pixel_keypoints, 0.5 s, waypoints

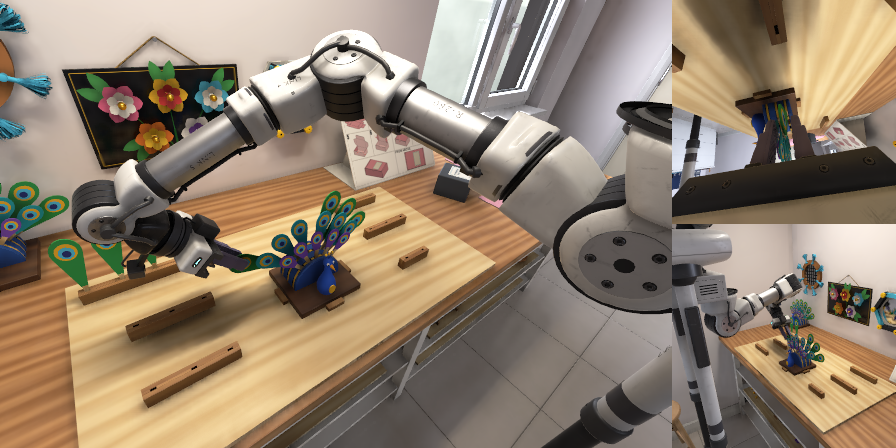R -183 65 574, 50 36 79, -59 -52 61, 20. Base. Camera 527, 8 -80 -59

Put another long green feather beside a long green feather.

R314493446379550454371530456 B500500500
